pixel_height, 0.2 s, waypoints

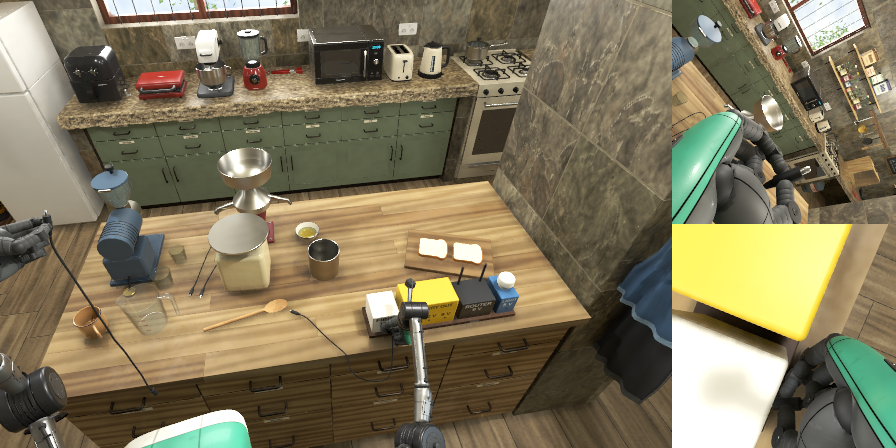R 146 1126 723, -71 67 22, 70 71 8, 0, tips 14 36 106, 18 57 110, 7 45 62, -10 43 56, -22 41 51. L -492 451 507, 84 -4 54, 51 -28 -81, 1, tips 17 -35 106, 19 -56 108, 6 -46 63, -10 -44 56, -23 -42 51. Base. Camera 1170, -1 67 74, 100 1 0

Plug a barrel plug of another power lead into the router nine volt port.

R383329044500500500501t507520487i505478483m500499502r500500500l500500500 L055222718500500500500t501491495i502509494 B500500500
